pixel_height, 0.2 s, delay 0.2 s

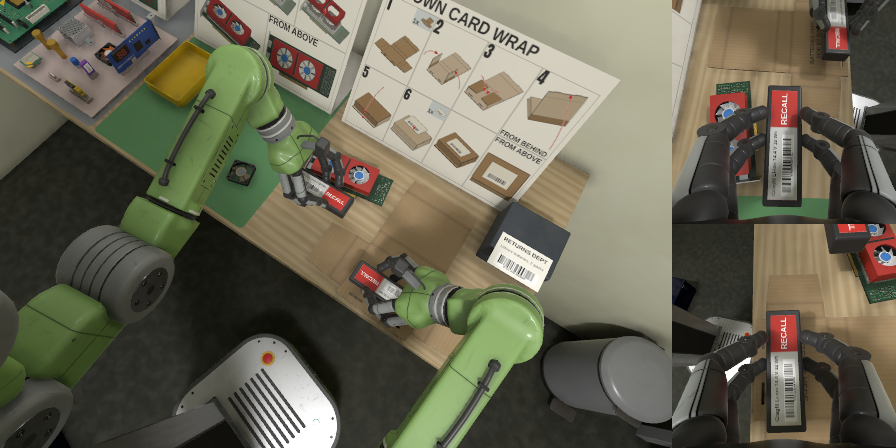R 94 655 126, -47 82 33, 57 0 82, 34, tips 18 -25 147, 18 25 146, -18 28 147, -18 -27 147. L -12 624 300, 46 84 -30, -54 0 -84, 33, tips 18 25 146, 18 -25 146, -18 -27 147, -18 27 147. Base. Camera 717, 2 94 35, 100 -2 0

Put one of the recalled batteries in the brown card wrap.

R382285063500500499501t500500500i500500500m500481495r500517495 L322189094500500500501t500500500i500500500m500518495r500482496 B500500500
